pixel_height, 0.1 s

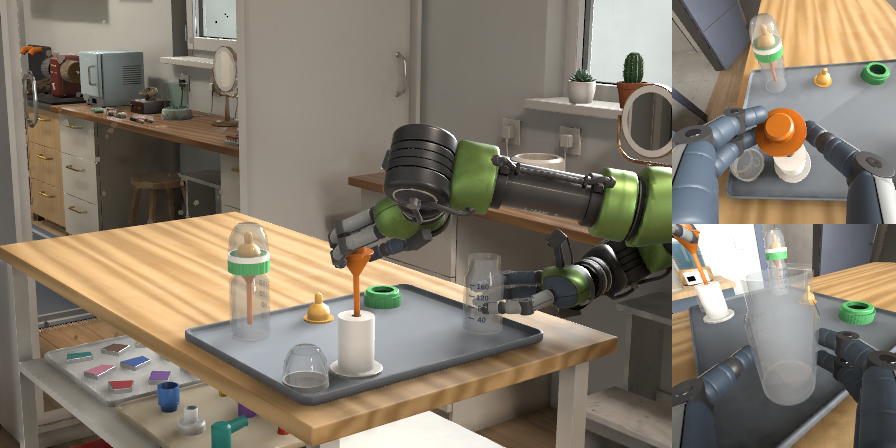R 221 448 1464, -98 17 -6, -6 0 100, 53, tips 0 -34 145, 12 36 147, -12 36 147. L 28 333 1296, -54 57 61, 82 18 55, 31, tips 0 24 144, 12 -23 145, -12 -26 146. Base. Camera 497, 0 22 98, 100 0 0

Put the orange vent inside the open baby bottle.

R487300049500500500485t500509499i500491499m500490499 L364216210500512500485t500498499i500501500m500504500 B500500500
